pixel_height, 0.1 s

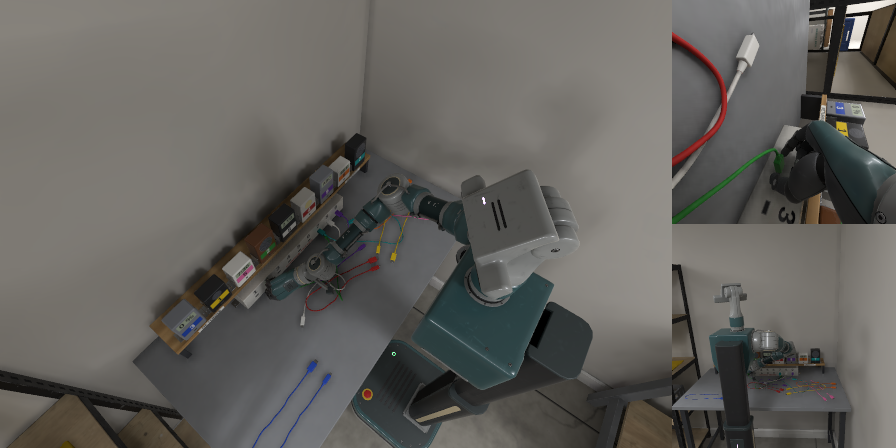R -216 1082 461, -61 65 46, -59 2 -81, 16, tips 17 26 124, 15 71 125, 7 43 66, -10 42 58, -22 41 53. Base. Camera 1119, 0 83 55, 100 0 0

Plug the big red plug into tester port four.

R272284036500500500502t499497500i500499501m500500506r500499504l501498505 B500500500
